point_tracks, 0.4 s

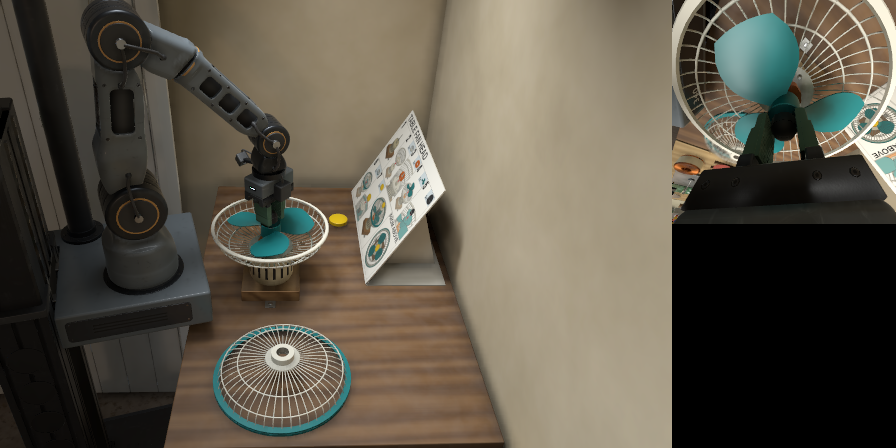R -143 -21 1277, -4 83 56, 62 -42 66, 29. Base. Camera 901, 5 -83 -56
0: (267.9, 164.6, 1.210)
1: (261.2, 218.2, 1.261)
2: (276.8, 209.0, 1.294)
base: (0.000, 0.000, 0.000)

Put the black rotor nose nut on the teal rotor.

0: (267.6, 164.7, 1.210)
1: (259.6, 216.3, 1.267)
2: (277.7, 211.1, 1.287)
